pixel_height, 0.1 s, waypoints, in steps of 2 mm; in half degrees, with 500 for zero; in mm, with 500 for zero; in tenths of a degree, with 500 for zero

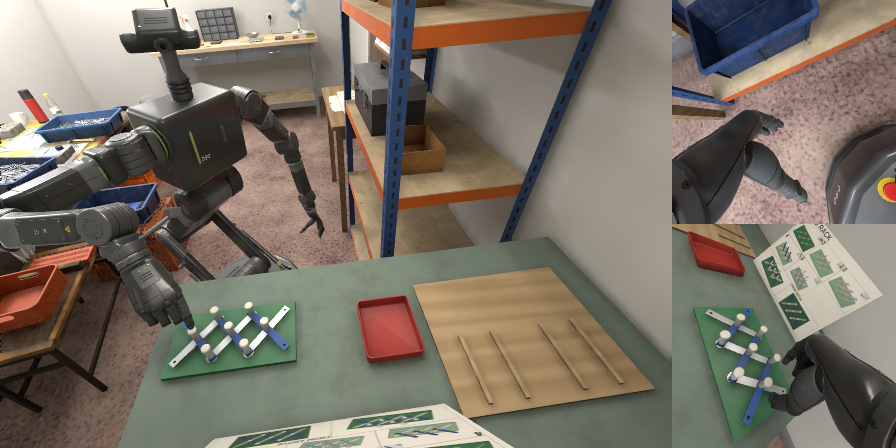R -347 521 353, 2 100 -2, 70 -3 -71, 32, tips 15 15 124, 15 80 126, 6 44 74, -10 40 66, -22 39 60. L -210 1125 1258, -47 84 -28, -81 -53 -24, 96, tips 15 12 123, 21 -106 124, 4 -106 125, -13 -107 122, -28 -104 102. Base. Camera 1472, -4 65 76, 100 6 0

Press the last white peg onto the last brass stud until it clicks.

R175278501500500501499t500500500i500500500m500500500r500500499l501500499 L310233174 B500500500
